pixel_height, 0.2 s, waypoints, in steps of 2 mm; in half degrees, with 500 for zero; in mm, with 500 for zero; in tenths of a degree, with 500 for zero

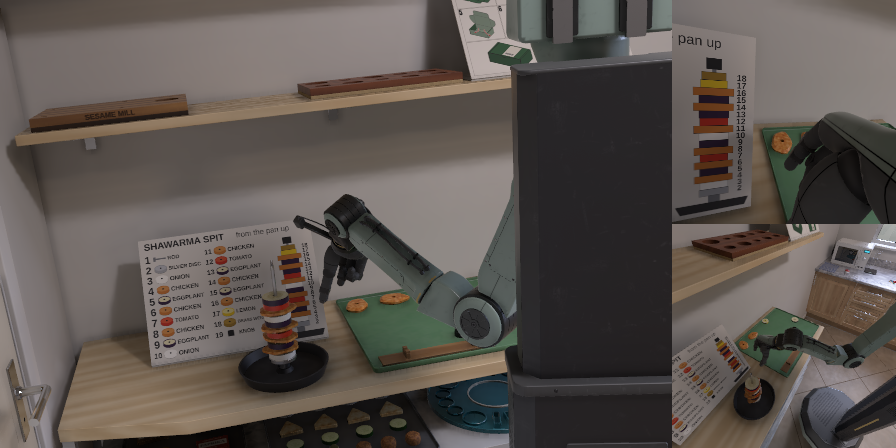R -60 587 1525, -33 93 14, 39 0 92, 54, tips 20 6 148, 19 106 150, 8 52 90, -13 49 79. Base. Camera 1617, -3 28 96, 100 9 0

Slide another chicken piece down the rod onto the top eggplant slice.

R345284508501518500499t500500500i500500500m500500500r500500500 B500500500
